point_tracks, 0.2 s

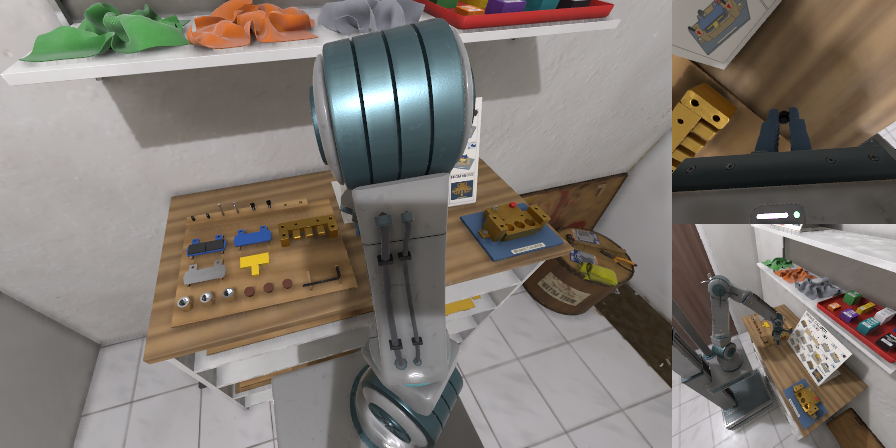R 69 21 714, 0 66 75, 90 33 -29, 11. Base. Head -15 49. Camera 610, 0 -66 -75
0: (366.1, 196.9, 0.624)
1: (356.5, 229.1, 0.719)
2: (367.8, 233.2, 0.710)
base: (0.000, 0.000, 0.000)
head: (-0.266, 0.848)

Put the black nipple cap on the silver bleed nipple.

0: (390.2, 190.4, 0.628)
1: (379.8, 223.6, 0.722)
2: (386.8, 226.9, 0.714)
head: (-0.263, 0.848)
